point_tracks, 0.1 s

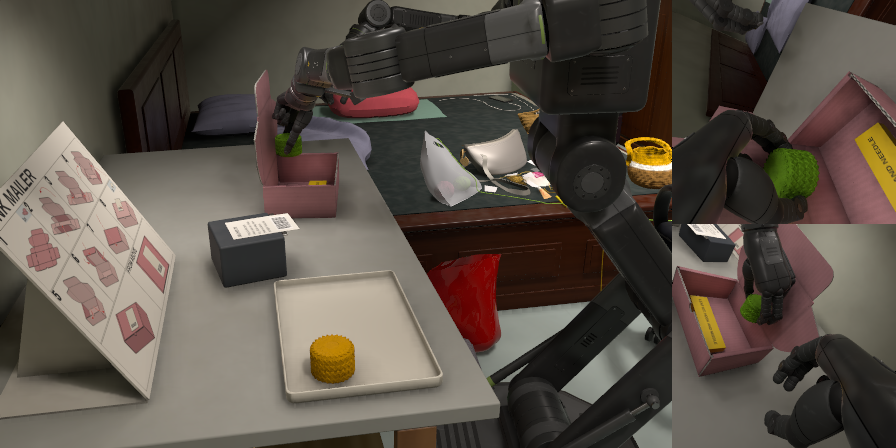R 1 -301 1613, -11 95 29, -78 10 -62, 29, tips 15 25 124, 24 69 125, 7 68 125, -10 40 66, -21 39 59. L -104 -177 1470, -38 85 38, 5 42 -90, 46, tips 15 -15 125, 23 -77 126, 7 -77 125, -10 -42 59, -22 -41 54. Base. Camera 1333, -3 -92 -40
0: (340.8, 46.0, 1.578)
1: (343.1, 97.5, 1.628)
2: (327.3, 97.2, 1.598)
3: (0.015, 0.025, 0.124)
4: (0.024, 0.069, 0.125)
5: (0.007, 0.068, 0.125)
6: (-0.010, 0.040, 0.066)
7: (-0.021, 0.039, 0.059)
10: (307.6, 91.7, 1.424)
11: (287.4, 147.0, 1.440)
12: (287.8, 137.4, 1.499)
13: (0.015, -0.015, 0.125)
14: (0.023, -0.077, 0.126)
15: (0.007, -0.077, 0.125)
16: (-0.010, -0.042, 0.059)
17: (-0.022, -0.041, 0.054)
base: (0.000, 0.000, 0.000)

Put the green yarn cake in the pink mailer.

0: (340.9, 46.1, 1.579)
1: (343.1, 97.7, 1.629)
2: (327.4, 97.3, 1.599)
4: (0.024, 0.069, 0.126)
5: (0.007, 0.068, 0.126)
10: (308.3, 104.7, 1.437)
11: (288.3, 158.3, 1.458)
12: (288.6, 150.6, 1.505)
13: (0.015, -0.021, 0.124)
14: (0.023, -0.073, 0.126)
15: (0.007, -0.074, 0.125)
17: (-0.021, -0.041, 0.054)
